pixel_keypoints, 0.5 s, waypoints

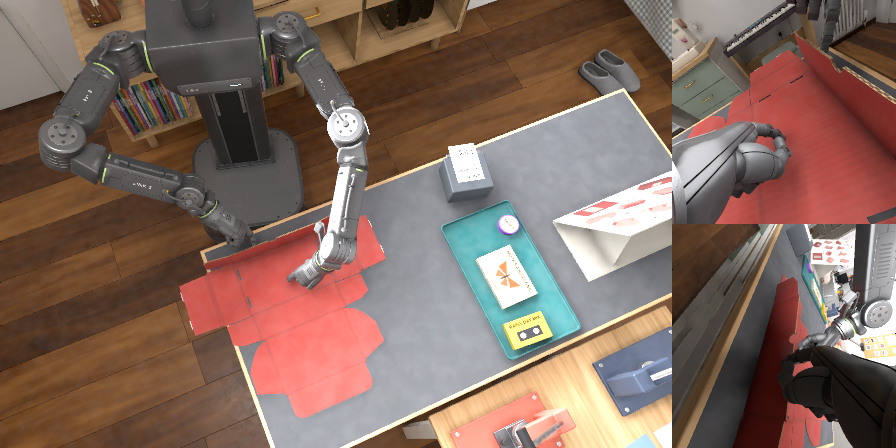R -266 53 1434, -11 72 68, 99 11 4, 0, tips 27 66 79, 25 88 104, 4 34 54, -8 32 50, -19 31 46. L -75 130 1474, 3 16 99, 83 -56 6, 0, tips 28 -66 79, 25 -92 102, 5 -34 54, -9 -32 49, -19 -31 46. Base. Camera 1440, 3 -36 -93

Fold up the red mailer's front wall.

R394468504391516505399517505t501500501i499503499m500500500r500500500l500500500 L466568506475569505469575506t500500500i498505502m500500500r500500500l500500500 B500500500
